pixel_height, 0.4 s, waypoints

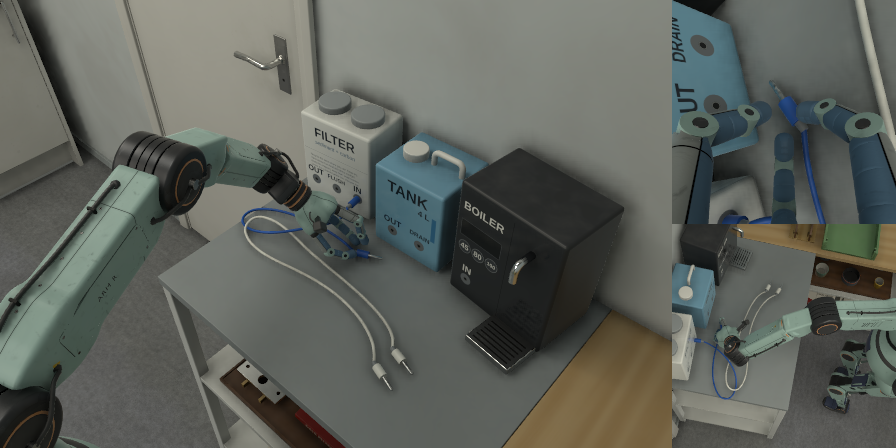R 1 909 910, 70 70 -15, -68 71 16, 25, tips 0 -21 146, 17 10 147, -18 10 147. Camera 943, -3 68 73, 100 4 0

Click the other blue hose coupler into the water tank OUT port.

R361250016500501500501t500500500i500500499m500501500
